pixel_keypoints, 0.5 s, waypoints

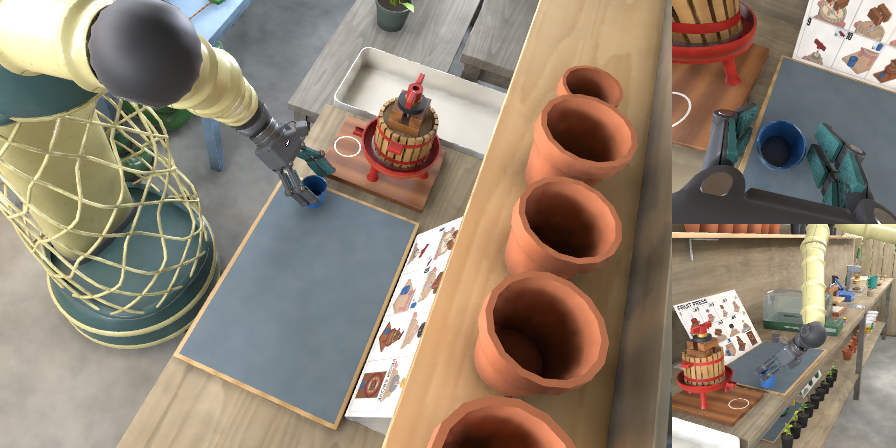R -43 -85 1172, 63 63 46, -39 77 -51, 76. Base. Camera 1010, 8 -53 -84

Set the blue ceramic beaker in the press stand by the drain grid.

R442382500485423494473457507 B500500500
